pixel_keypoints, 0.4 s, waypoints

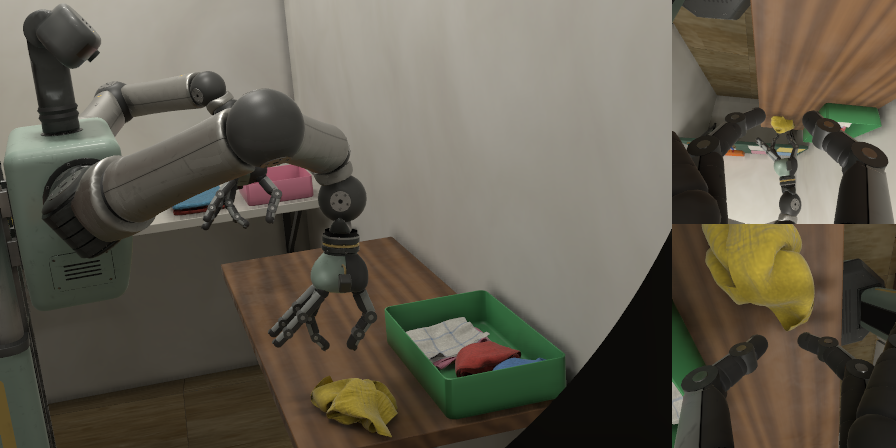R 3 189 1491, -3 98 17, -99 0 -16, 27, tips 0 -24 144, 23 99 133, 0 20 146, -23 102 130. L -163 -12 1885, 25 92 -30, 95 -17 26, 34, tips 0 27 145, 23 -102 129, 0 -25 147, -23 -102 129. Base. Camera 686, -9 -96 -27

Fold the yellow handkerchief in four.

R504570509515680501483674512t500501501i500504497m500501501r500501499 L408411500434486500407493499t500499500i500499499m500500500r500500501 B500500500
